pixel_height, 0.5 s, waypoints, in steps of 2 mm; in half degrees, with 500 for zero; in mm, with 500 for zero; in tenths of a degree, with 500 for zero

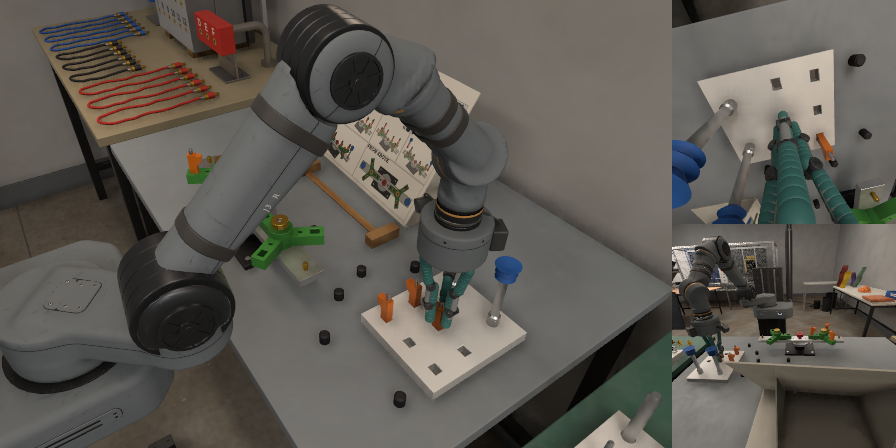R 164 626 549, 0 100 0, -44 0 -90, 15. Base. Camera 1523, 0 63 78, 100 0 0

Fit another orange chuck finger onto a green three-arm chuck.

R434280480500484500492 B500500500
